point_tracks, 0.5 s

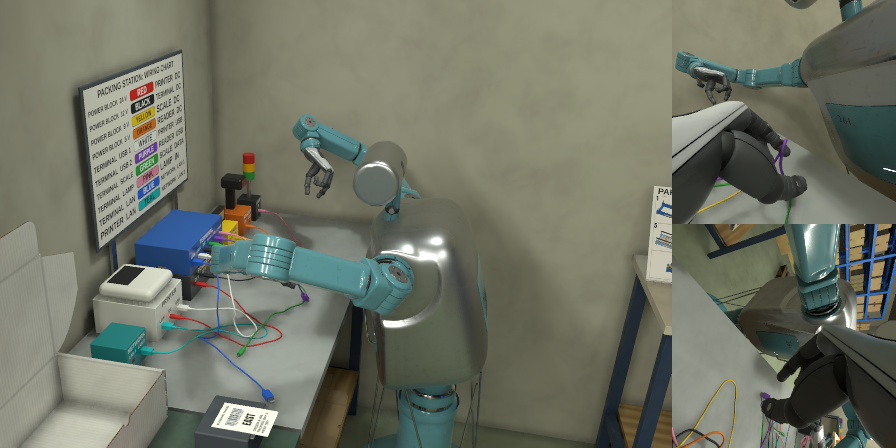R -70 -99 2144, -34 93 -13, 85 24 -47, 15, tips 15 26 124, 15 68 125, 6 44 74. L -109 142 1815, 59 68 44, -37 71 -60, 17, tips 15 -24 125, 15 -69 125, 7 -43 74. Base. Camera 974, 4 -92 -40
0: (325.8, 156.3, 2.160)
1: (308.1, 190.3, 2.153)
2: (317.3, 192.7, 2.136)
3: (0.015, 0.026, 0.124)
4: (0.015, 0.068, 0.125)
5: (0.006, 0.044, 0.074)
10: (265.2, 246.7, 1.762)
11: (291.0, 282.0, 1.804)
12: (296.6, 271.4, 1.826)
13: (0.015, -0.024, 0.125)
14: (0.015, -0.069, 0.125)
15: (0.007, -0.043, 0.074)
base: (0.000, 0.000, 0.000)

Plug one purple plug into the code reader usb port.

0: (325.9, 156.4, 2.160)
1: (308.2, 190.3, 2.153)
2: (317.5, 192.8, 2.136)
4: (0.015, 0.067, 0.125)
10: (256.2, 258.6, 1.686)
11: (275.5, 303.0, 1.701)
12: (286.0, 294.4, 1.721)
